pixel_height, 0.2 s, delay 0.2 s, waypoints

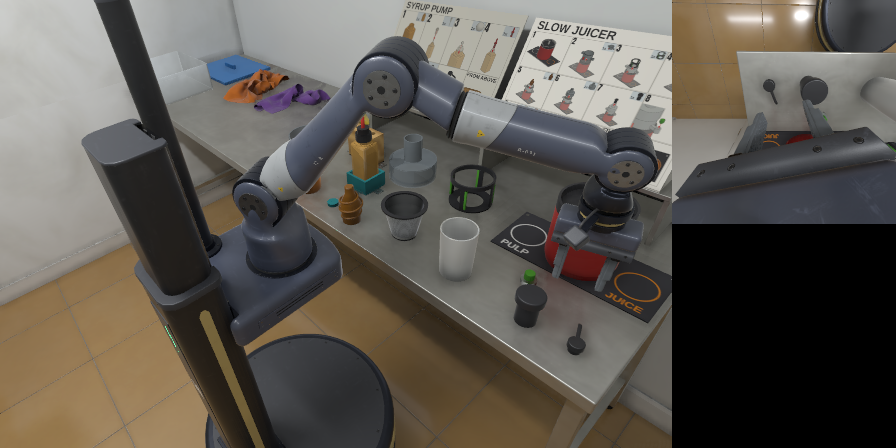R 357 556 518, -1 100 1, -85 -2 53, 54. Base. Camera 727, -6 62 78, 100 9 0

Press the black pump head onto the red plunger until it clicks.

R581315095499501499500 B500500500
